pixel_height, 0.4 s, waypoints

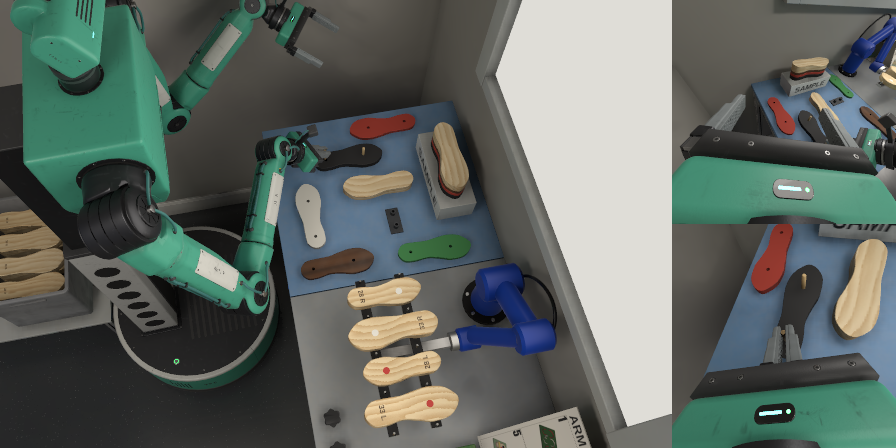R -35 1485 909, 59 69 41, 57 0 -82, 6. L -28 1273 1103, 87 39 -31, -35 3 -94, 110. Camera 1547, 0 91 42, 100 0 0

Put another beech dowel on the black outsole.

R324152059500500500494 L325044274500500500500
